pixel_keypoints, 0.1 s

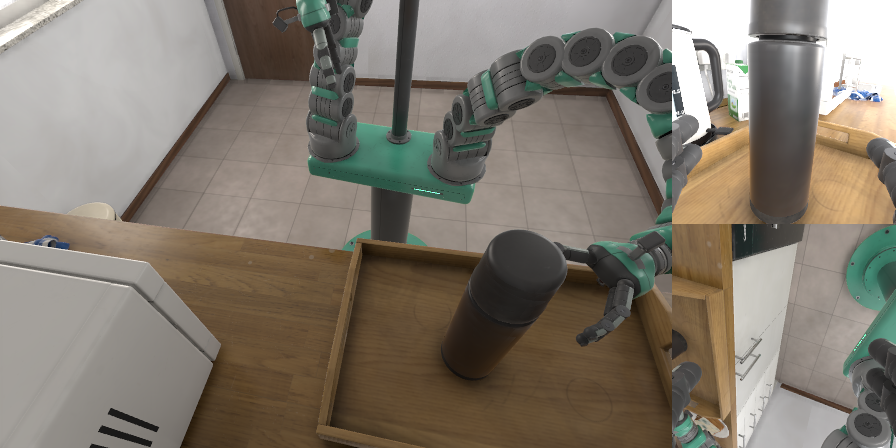R -8 -312 747, 29 82 50, 2 -52 85, 121, tips 0 -69 146, 12 68 147, -12 69 147. L 323 100 528, -94 30 -15, -33 -72 61, 121, tips 0 70 145, 12 -68 147, -12 -68 147. Camera 663, -7 -62 -78

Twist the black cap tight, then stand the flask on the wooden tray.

R477180500494285496496267503t500500500i500500500m500500500 L799550493699531496771655490t500500500i500500500m500500500
